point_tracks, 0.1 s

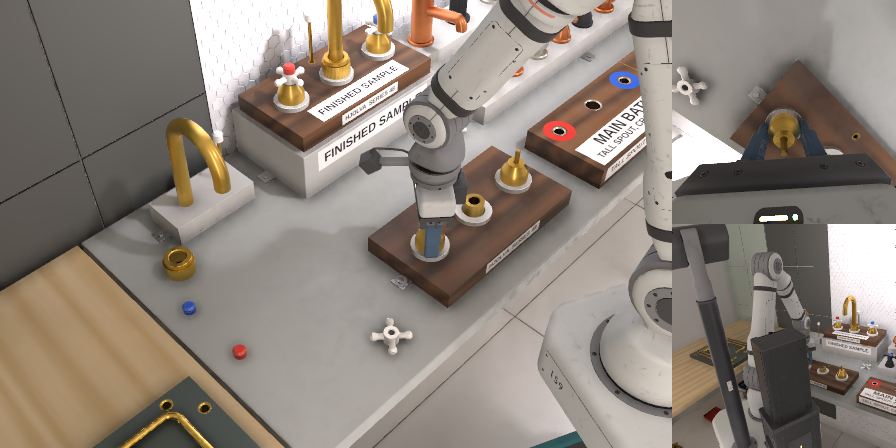R 137 19 1154, 4 70 71, -3 -71 70, 43. Base. Camera 894, -3 -70 -71
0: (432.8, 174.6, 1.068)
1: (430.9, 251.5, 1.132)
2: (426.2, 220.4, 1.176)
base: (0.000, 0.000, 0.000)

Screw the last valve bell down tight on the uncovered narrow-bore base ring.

0: (433.6, 174.0, 1.068)
1: (431.8, 253.9, 1.127)
2: (426.7, 217.3, 1.179)
